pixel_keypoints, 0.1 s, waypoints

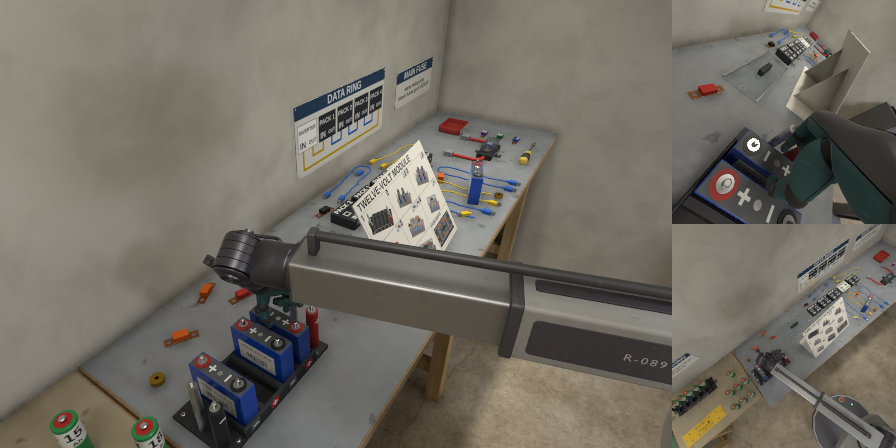R -117 182 890, -5 87 48, 55 -38 74, 18, tips 14 20 121, 15 73 123, 7 33 70, -8 29 65, -17 31 57. Base. Camera 762, 0 -83 -55

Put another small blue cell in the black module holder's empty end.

R445527483439612480453595486t500501500i500499500m500501504r500500503l500500505 B500500500
